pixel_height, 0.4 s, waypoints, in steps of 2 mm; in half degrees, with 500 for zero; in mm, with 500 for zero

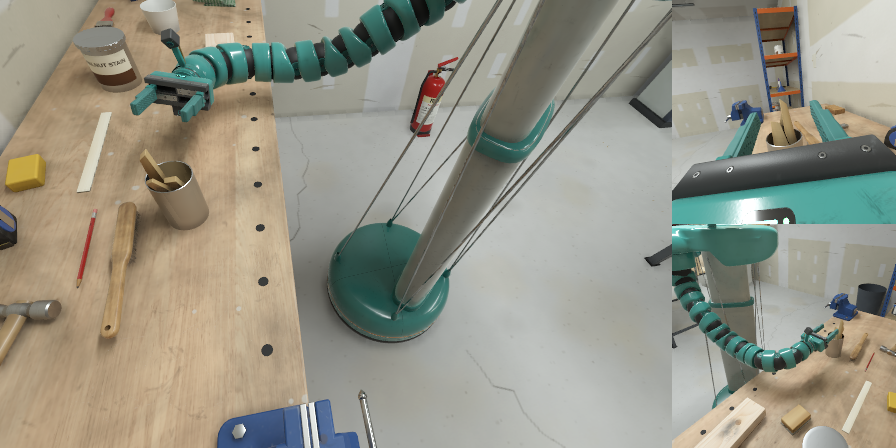R -283 343 483, 0 -20 -98, -99 -10 2, 70. Camera 1406, 5 80 59, 100 -6 0

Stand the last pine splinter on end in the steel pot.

R161110532501500500500
